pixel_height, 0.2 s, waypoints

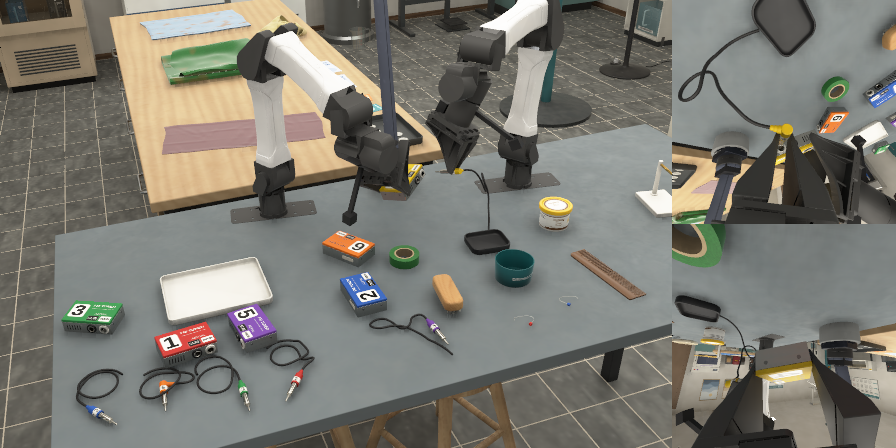R 95 725 1345, 57 60 56, -79 22 57, 60. L 220 680 1352, -40 92 1, -61 -26 -75, 11. Camera 831, -2 51 86, 100 4 0

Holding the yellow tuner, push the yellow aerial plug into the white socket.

R394190106500500500490 L453167151500500500490
